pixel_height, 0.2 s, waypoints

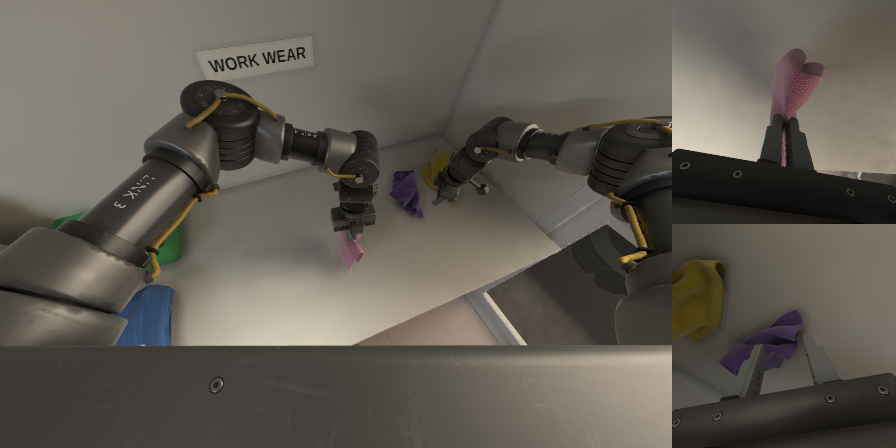R 357 600 525, 0 97 25, -34 24 -91, 45. L 44 570 343, 0 100 0, 98 0 22, 6. Base. Head 0 56. Camera 746, 0 83 56, 100 0 0

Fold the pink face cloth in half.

R436195146499498503500 L350235176500500500499 B500500500
